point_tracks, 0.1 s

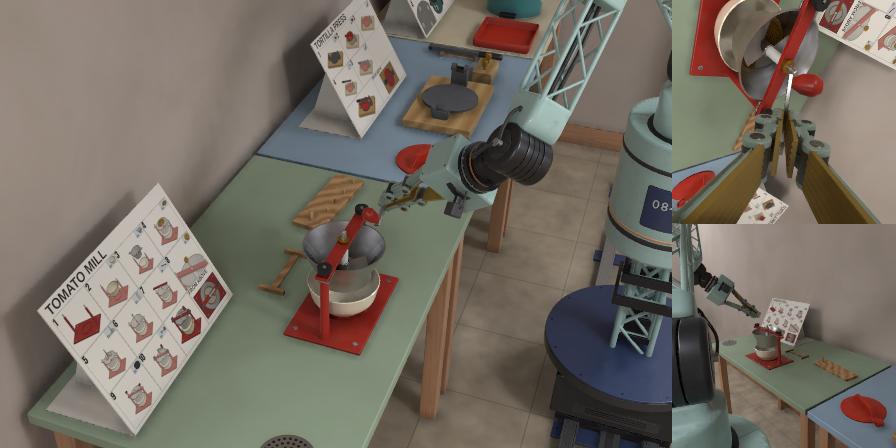R 109 -49 1736, -57 20 80, -74 -53 -40, 4. Base. Camera 1270, 0 -81 -59
0: (430.6, 183.8, 1.640)
1: (394.7, 201.2, 1.741)
2: (386.1, 194.7, 1.731)
base: (0.000, 0.000, 0.000)

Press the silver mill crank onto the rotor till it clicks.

0: (428.7, 191.1, 1.641)
1: (386.2, 200.4, 1.735)
2: (380.1, 194.0, 1.725)
